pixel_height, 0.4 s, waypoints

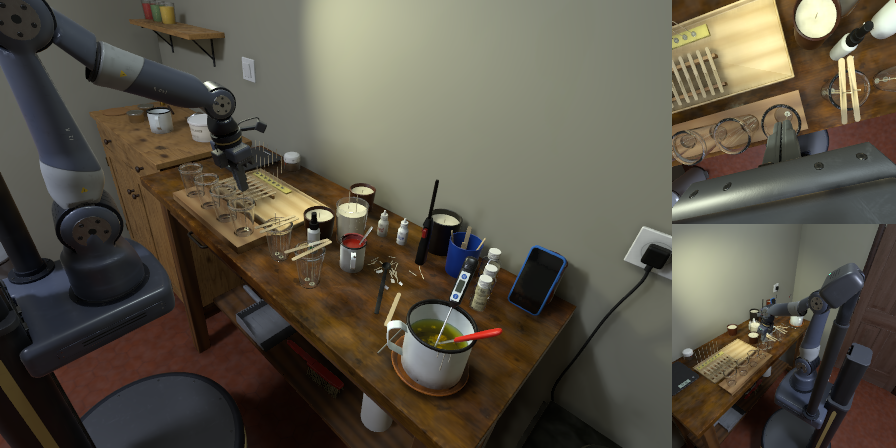R -219 448 867, 14 98 14, 70 0 -71, 0. Base. Camera 618, 2 54 84, 100 -4 0

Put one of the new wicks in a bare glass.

R242192148500500500499 B500500500
